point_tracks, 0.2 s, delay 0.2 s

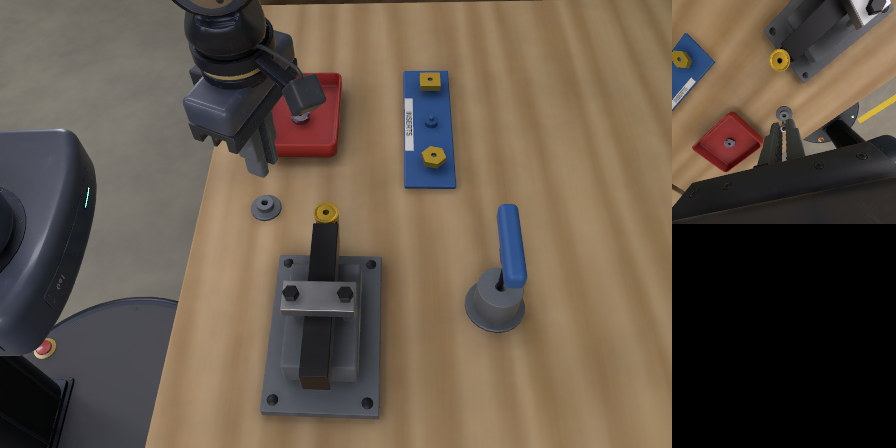R -76 -67 613, 6 57 82, -45 75 -48, 9. Base. Camera 559, -6 -57 -82
0: (237.5, 64.7, 0.514)
1: (267.7, 147.4, 0.620)
2: (253.4, 167.0, 0.606)
base: (0.000, 0.000, 0.000)

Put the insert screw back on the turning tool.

0: (298.0, 84.0, 0.475)
1: (314.8, 172.4, 0.579)
2: (308.6, 188.4, 0.568)
